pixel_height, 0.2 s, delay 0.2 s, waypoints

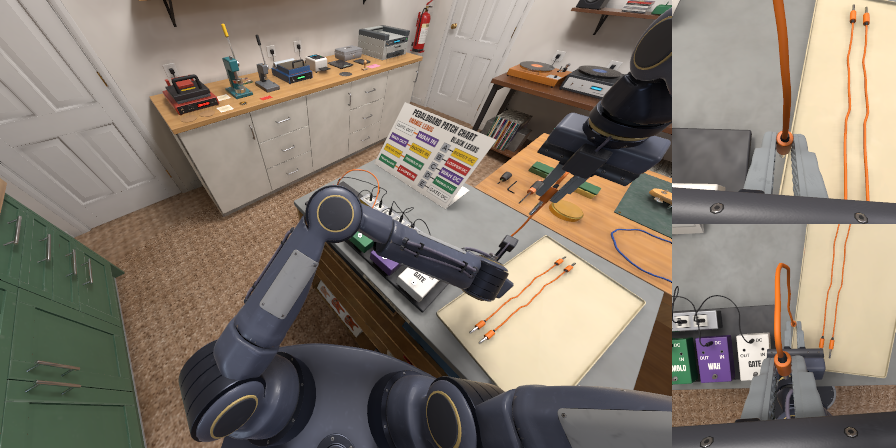R 384 269 301, 14 98 13, 67 1 -75, 13. L 404 554 296, 56 70 44, 61 1 -79, 13. Base. Camera 688, 0 77 64, 100 0 0

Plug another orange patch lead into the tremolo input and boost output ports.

R512182403510494491487 L454255168500500500487 B500500500
